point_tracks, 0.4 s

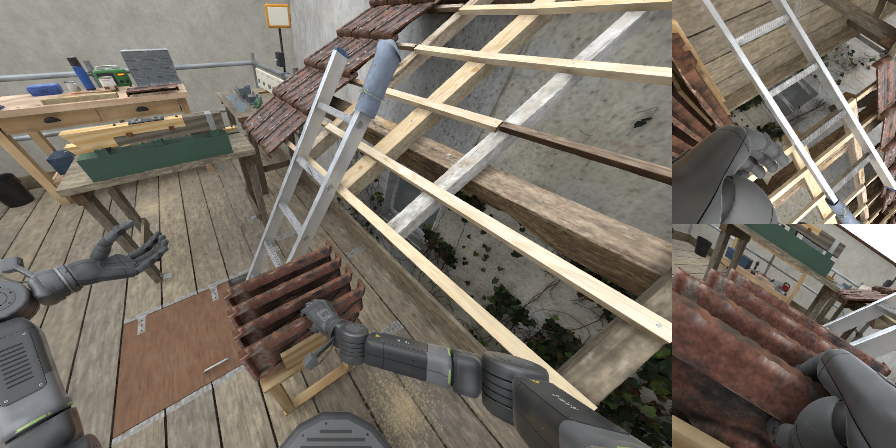R -84 311 707, -31 56 77, -51 -78 37, 16, tips 17 38 124, 22 71 128, 3 68 127, -14 71 121, -28 74 109. L -458 18 531, 54 -80 26, -14 -39 -91, 60, tips 15 -12 124, 21 -86 126, 4 -88 125, -12 -89 122, -27 -90 109. Base. Head 0 40. Camera 1398, 1 -74 -67
0: (318.0, 311.9, 0.615)
1: (311.2, 327.0, 0.701)
2: (305.9, 316.3, 0.714)
3: (0.017, 0.038, 0.124)
4: (0.022, 0.071, 0.128)
5: (0.003, 0.068, 0.127)
6: (-0.014, 0.071, 0.121)
7: (-0.028, 0.074, 0.109)
10: (100.4, 274.1, 0.499)
11: (125.0, 224.1, 0.494)
12: (156.4, 236.4, 0.567)
13: (0.015, -0.012, 0.124)
14: (0.021, -0.086, 0.126)
15: (0.004, -0.088, 0.125)
16: (-0.012, -0.089, 0.122)
17: (-0.027, -0.090, 0.109)
base: (0.000, 0.000, 0.000)
head: (0.000, 0.699)

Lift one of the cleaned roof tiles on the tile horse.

0: (316.2, 302.4, 0.579)
1: (307.8, 316.8, 0.668)
2: (304.7, 310.6, 0.675)
3: (0.019, 0.065, 0.112)
4: (0.022, 0.064, 0.127)
5: (0.003, 0.063, 0.125)
6: (-0.013, 0.070, 0.121)
7: (-0.028, 0.073, 0.109)
10: (100.2, 274.5, 0.498)
11: (123.2, 223.8, 0.489)
12: (157.5, 237.1, 0.569)
13: (0.015, -0.006, 0.124)
14: (0.021, -0.088, 0.126)
15: (0.003, -0.088, 0.125)
16: (-0.012, -0.088, 0.122)
